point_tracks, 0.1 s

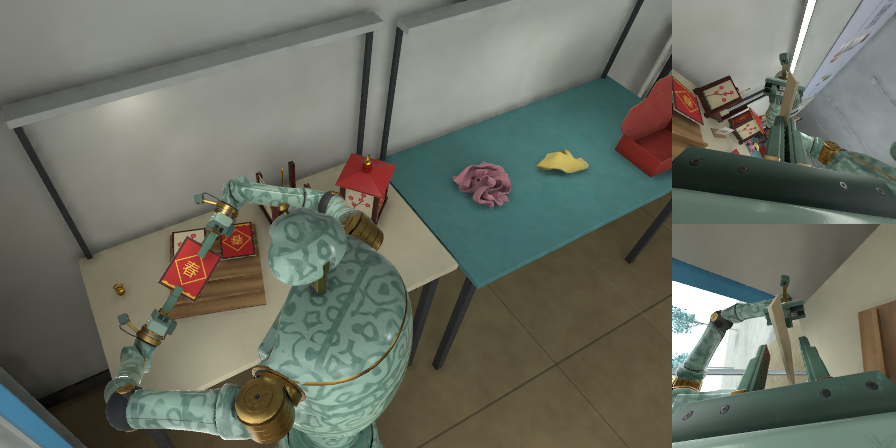R -379 83 1460, -46 85 -24, -37 6 93, 40. L -436 184 1432, 46 -85 24, 37 -6 -93, 3. Base. Camera 1445, 3 -64 -77
0: (222.0, 216.2, 1.489)
1: (201.6, 252.5, 1.432)
2: (198.7, 252.6, 1.488)
10: (152.9, 328.9, 1.403)
11: (177.0, 289.9, 1.421)
12: (176.3, 289.3, 1.442)
base: (0.000, 0.000, 0.000)

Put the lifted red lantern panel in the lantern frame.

0: (222.0, 216.2, 1.489)
1: (200.5, 252.5, 1.451)
2: (199.6, 252.6, 1.469)
10: (153.0, 328.9, 1.403)
11: (177.0, 289.8, 1.422)
12: (176.4, 289.3, 1.441)
base: (0.000, 0.000, 0.001)
